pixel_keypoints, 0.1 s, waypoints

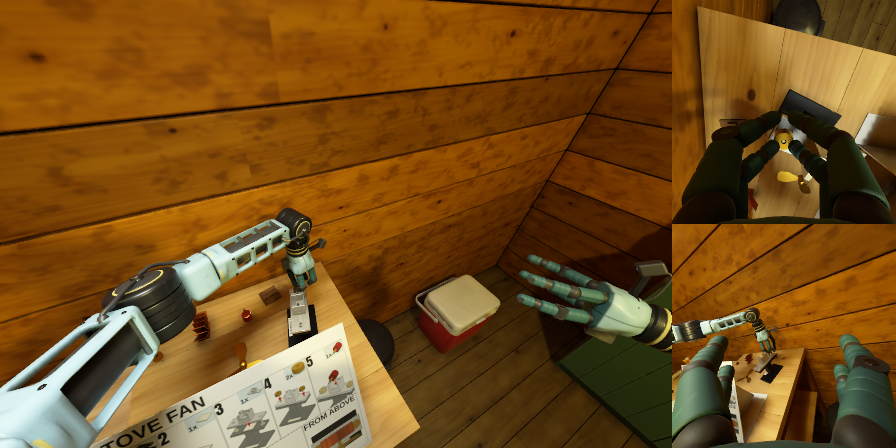R 353 97 429, -76 -35 55, 62 -14 77, 112, tips 19 -66 131, 19 66 131, -19 66 131, -19 -66 131. L -101 174 715, 1 79 62, 61 49 -62, 6, tips 19 11 132, 19 -11 131, -19 -12 132, -19 13 132. Base. Camera 713, 0 -78 -62

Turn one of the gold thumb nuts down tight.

R788634498693598499693564499 L458539503469583509458579500t500499499i500500500m500498501r500501500 B500500500
